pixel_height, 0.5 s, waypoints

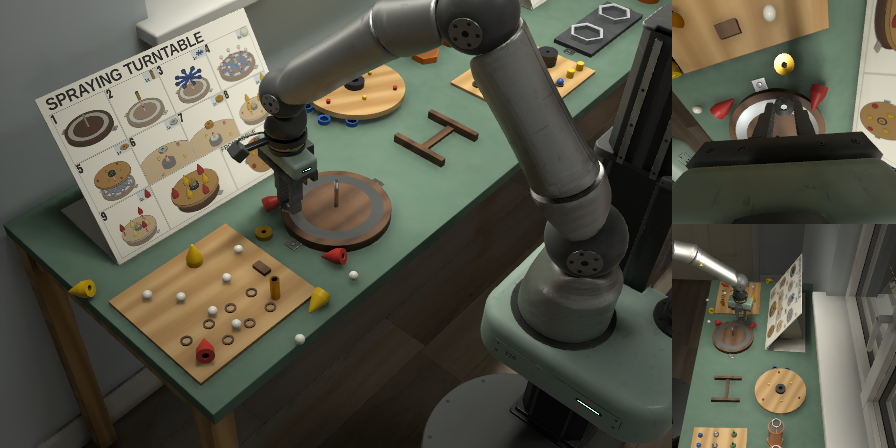R -75 916 1011, 0 100 0, -60 0 80, 27. Camera 978, 0 69 72, 100 -1 0

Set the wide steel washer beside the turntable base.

R240208023501500501497
